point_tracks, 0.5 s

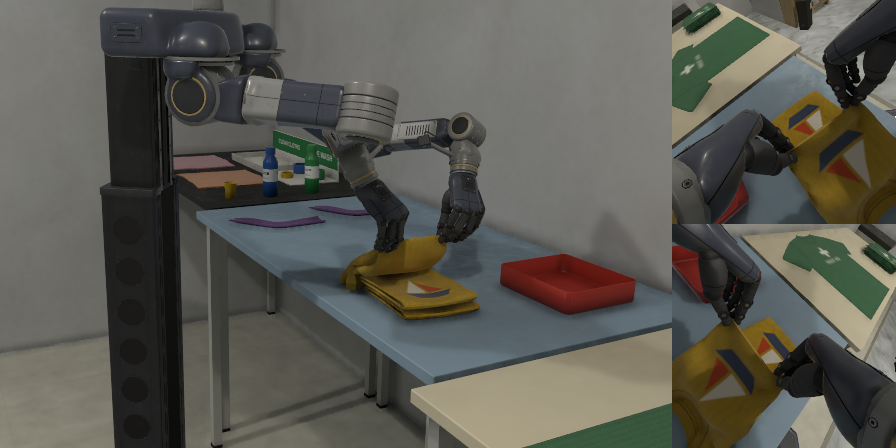R 109 37 1584, -1 85 53, 76 35 -55, 0, tips 12 41 125, 22 51 126, 2 53 128, -13 47 122, -28 49 109. L 232 26 1645, -31 88 36, -22 -43 87, 0, tips 20 -36 126, 22 -53 126, 8 -47 125, -12 -47 122, -28 -48 109. Base. Camera 564, 2 -97 -25
0: (390.4, 190.2, 1.521)
1: (383.8, 239.3, 1.589)
2: (391.6, 242.8, 1.578)
3: (0.012, 0.041, 0.125)
4: (0.022, 0.051, 0.126)
5: (0.002, 0.053, 0.128)
6: (-0.013, 0.047, 0.122)
7: (-0.028, 0.049, 0.109)
10: (464.3, 184.7, 1.602)
11: (441.9, 233.0, 1.653)
12: (445.1, 237.2, 1.636)
13: (0.020, -0.036, 0.126)
14: (0.022, -0.053, 0.126)
15: (0.008, -0.047, 0.125)
16: (-0.012, -0.047, 0.122)
17: (-0.028, -0.048, 0.109)
base: (0.000, 0.000, 0.000)

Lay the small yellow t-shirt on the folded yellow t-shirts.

0: (401.4, 207.9, 1.488)
1: (392.8, 255.3, 1.562)
2: (400.6, 259.5, 1.551)
3: (0.019, 0.076, 0.107)
4: (0.019, 0.032, 0.117)
5: (0.005, 0.040, 0.120)
10: (476.3, 201.5, 1.569)
11: (451.4, 248.4, 1.625)
12: (454.6, 253.3, 1.608)
13: (0.020, -0.073, 0.107)
14: (0.018, -0.031, 0.116)
15: (0.005, -0.038, 0.120)
16: (-0.012, -0.048, 0.122)
17: (-0.028, -0.049, 0.109)
